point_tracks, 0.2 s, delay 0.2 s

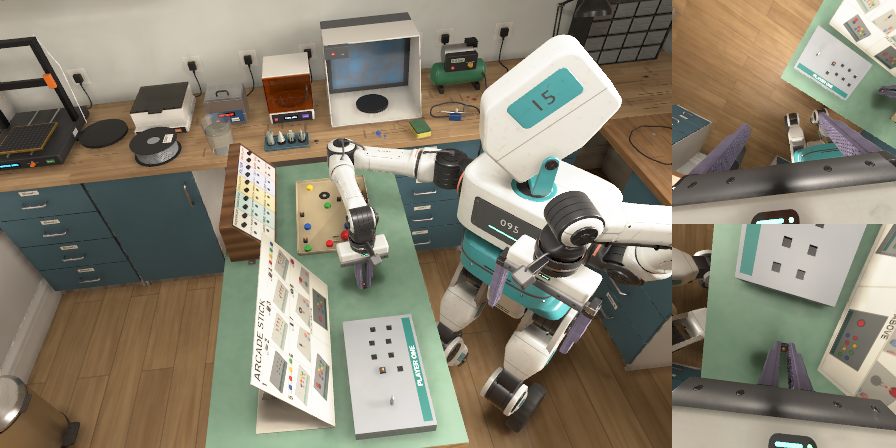R 79 167 1298, 7 69 72, -97 20 -10, 13. L 345 172 815, 7 69 72, -70 -48 53, 128. Base. Camera 1951, -7 -69 -72
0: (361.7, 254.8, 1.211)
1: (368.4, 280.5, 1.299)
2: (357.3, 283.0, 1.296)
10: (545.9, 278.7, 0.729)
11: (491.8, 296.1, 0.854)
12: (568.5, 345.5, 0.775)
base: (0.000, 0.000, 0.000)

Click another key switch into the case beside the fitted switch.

0: (366.6, 284.8, 1.143)
1: (370.8, 310.8, 1.230)
2: (363.5, 312.1, 1.228)
10: (546.0, 278.9, 0.729)
11: (491.8, 296.1, 0.854)
12: (568.5, 345.5, 0.775)
